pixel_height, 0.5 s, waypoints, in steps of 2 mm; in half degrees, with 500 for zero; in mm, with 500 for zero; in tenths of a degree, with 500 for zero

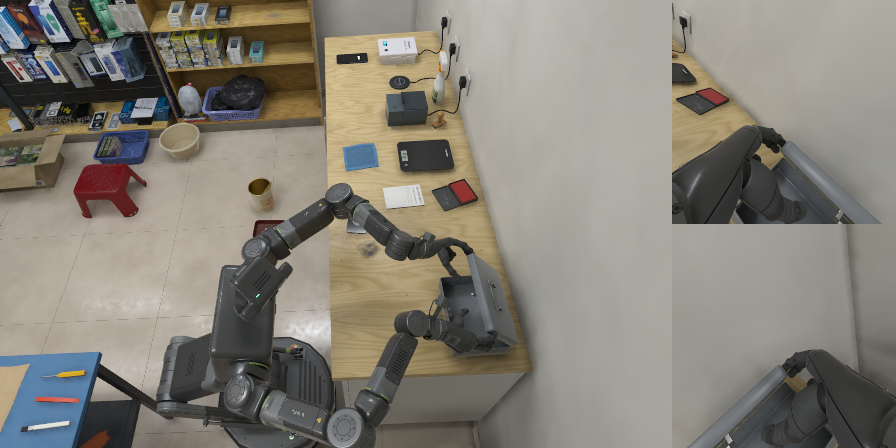R 333 1191 493, 64 51 57, 63 8 -77, 80, tips 15 0 124, 24 96 125, 6 94 125, -10 40 66, -21 39 60. L 324 1192 684, 69 52 -51, -55 -9 -83, 81, tips 15 0 124, 24 -96 125, 6 -95 125, -10 -40 66, -22 -39 60. Base. Camera 2275, -4 81 58, 100 5 0

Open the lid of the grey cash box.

R509316553501498490485t500501500i501489501m500501500r500500500l500500500 L492259552501502490485t500500500i500510502m500500500r500500500l500500500
